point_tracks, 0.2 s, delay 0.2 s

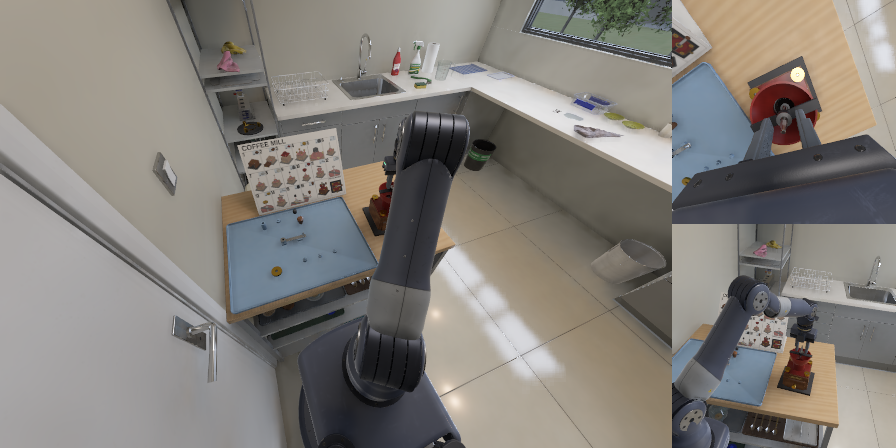R 220 -149 846, -1 55 83, 99 -9 7, 34. Base. Camera 748, 0 -64 -76
0: (401.4, 158.3, 0.746)
1: (386.2, 184.1, 0.844)
2: (400.2, 183.0, 0.847)
base: (0.000, 0.000, 0.000)

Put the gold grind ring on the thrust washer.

0: (401.2, 147.5, 0.709)
1: (385.4, 175.9, 0.807)
2: (400.1, 174.8, 0.811)
